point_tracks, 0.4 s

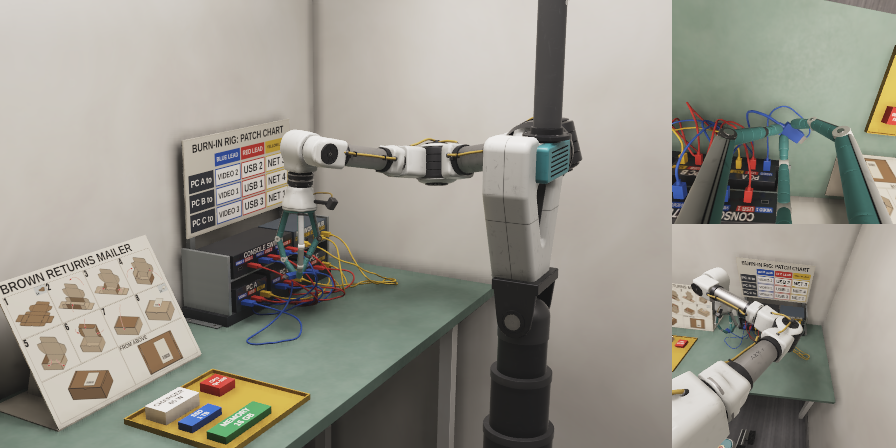R -90 109 2055, -4 97 23, -79 11 -60, 13, tips 0 -9 199, 18 8 202, -9 5 201. Base. Camera 781, 0 -97 -25
0: (298.1, 219.6, 2.028)
1: (302.3, 268.3, 2.065)
2: (290.9, 270.2, 2.045)
3: (0.000, -0.009, 0.199)
4: (0.018, 0.008, 0.202)
5: (-0.009, 0.005, 0.201)
base: (0.000, 0.000, 0.000)

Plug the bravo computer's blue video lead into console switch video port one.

0: (280.7, 213.9, 2.065)
1: (283.8, 262.4, 2.096)
2: (275.2, 262.0, 2.096)
3: (0.000, -0.002, 0.197)
4: (-0.008, -0.001, 0.193)
5: (0.017, 0.000, 0.191)
